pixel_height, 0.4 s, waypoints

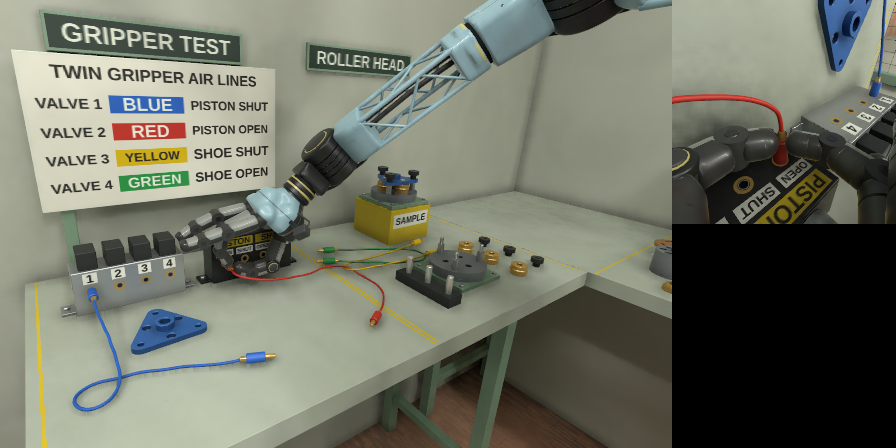R -180 327 678, -63 71 -30, -59 -70 -41, 5, tips 0 -17 159, 30 106 172, 0 11 161, -30 94 176. Camera 369, 2 33 95, 100 -5 0

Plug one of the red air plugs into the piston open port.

R229265043500501501495t500515490i500501499m500477484r500500500
